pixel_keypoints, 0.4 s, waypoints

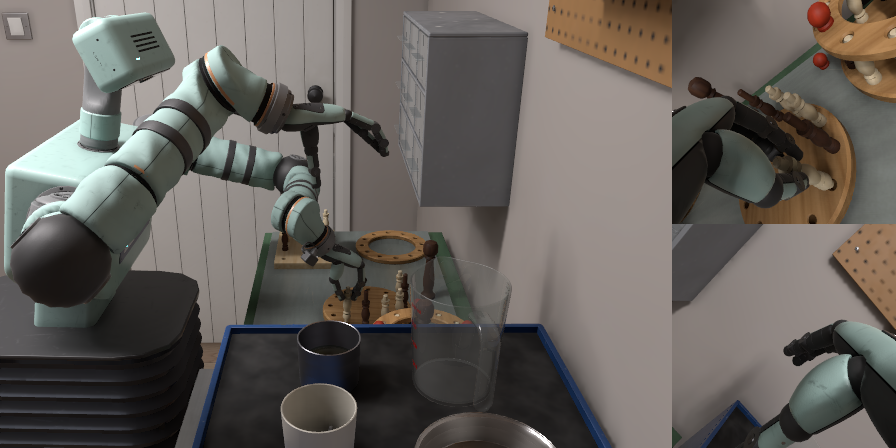R 16 -81 872, 43 80 43, 89 -46 -2, 81, tips 13 -10 103, 18 89 104, 3 90 105. L 22 137 1250, 0 92 39, -94 14 -32, 9, tips 12 -28 104, 20 -49 105, 5 -50 105. Base. Camera 710, 0 -92 -39

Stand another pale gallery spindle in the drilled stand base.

R472293500t500500500i500500500m500500500 L511527503506612504515609502t500493498i500503499m500504498 B500500500
